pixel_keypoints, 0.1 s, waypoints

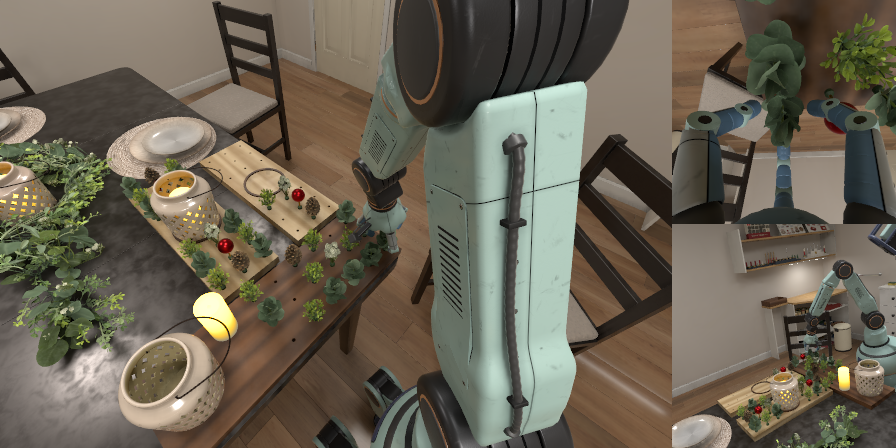R 125 28 753, 20 50 85, -22 -82 53, 60, tips 0 -38 147, 33 19 146, -33 19 146. Base. Head -42 50. Camera 676, 0 -64 -76

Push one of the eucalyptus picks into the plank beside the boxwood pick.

R545484516553542515543502514t500500500i500500500m500500500 B500501500
